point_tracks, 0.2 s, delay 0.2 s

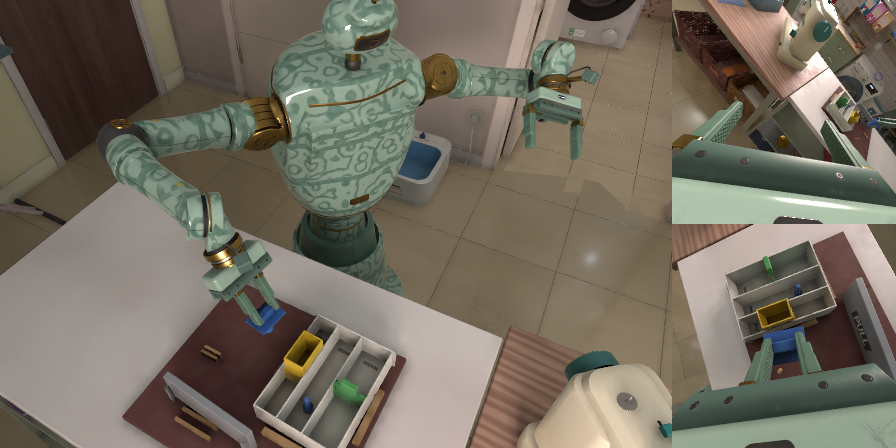R -129 157 901, 43 82 38, -61 58 -54, 31. L 461 -161 1056, -9 98 -20, -94 -15 -32, 110. Base. Camera 921, -2 -69 -72
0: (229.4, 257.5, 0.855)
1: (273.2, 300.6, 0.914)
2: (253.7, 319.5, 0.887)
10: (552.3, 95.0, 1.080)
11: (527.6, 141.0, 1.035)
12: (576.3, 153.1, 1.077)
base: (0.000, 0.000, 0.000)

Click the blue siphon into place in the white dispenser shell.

0: (252.7, 300.7, 0.800)
1: (293.4, 347.7, 0.854)
2: (285.9, 357.0, 0.842)
10: (552.4, 95.0, 1.080)
11: (527.7, 141.1, 1.035)
12: (576.4, 153.2, 1.076)
